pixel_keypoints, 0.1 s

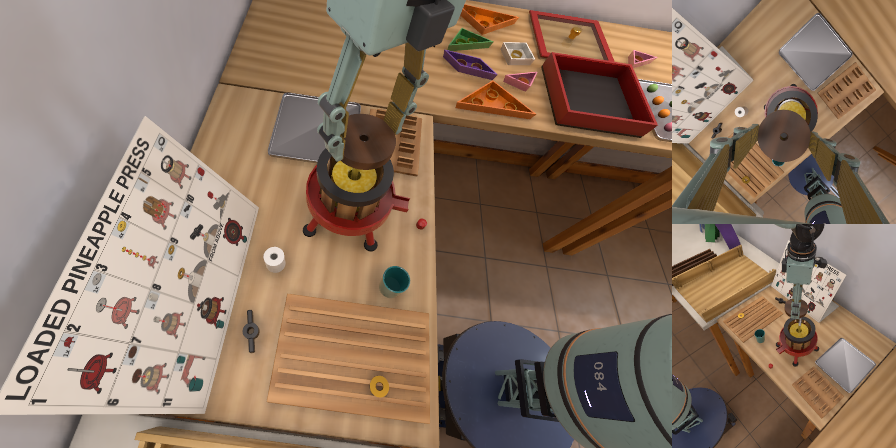R 45 -141 487, -8 46 89, 84 -45 31, 97. Base. Camera 680, 8 -44 -89

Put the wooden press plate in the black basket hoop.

R547238543501363541557325531 B500500500
